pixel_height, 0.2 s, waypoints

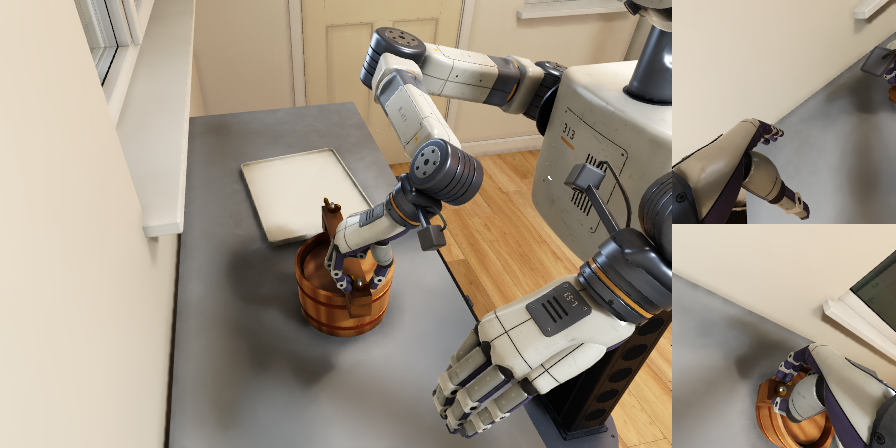R 33 532 518, 0 100 0, -99 0 11, 24, tips 13 27 124, 24 65 125, 7 67 126, -10 40 66, -22 39 60. L 157 411 263, 0 100 0, 98 0 21, 96, tips 15 12 123, 21 -106 124, 4 -106 125, -13 -107 122, -28 -104 102. Camera 694, 0 63 78, 100 0 0

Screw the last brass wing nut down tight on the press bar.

R358281163500514500485t514511497i500500500m499492497r500500500l500500501 L501384283
